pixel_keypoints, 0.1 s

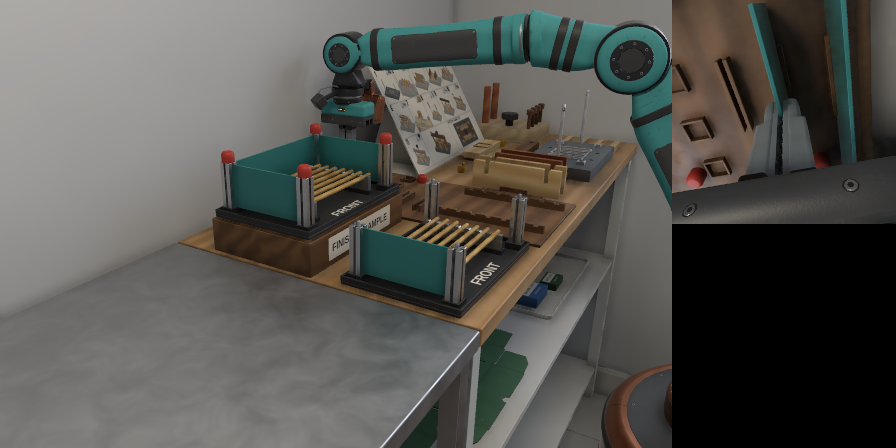R 27 -154 1410, 1 93 36, -84 -19 51, 2. Base. Camera 439, -1 -93 -36

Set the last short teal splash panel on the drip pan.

R510309497513389498508388496
